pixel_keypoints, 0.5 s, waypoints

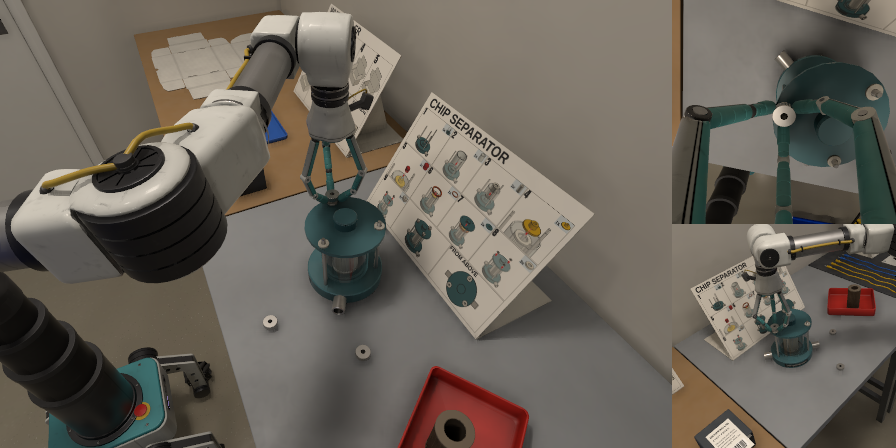R -7 -58 796, 1 70 72, 18 71 -69, 22, tips 0 -17 199, 15 9 198, -15 8 198. Base. Camera 705, -1 -70 -72

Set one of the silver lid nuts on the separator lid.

R494377500495447494496461507t501512497i483489493m516490494 B500500500
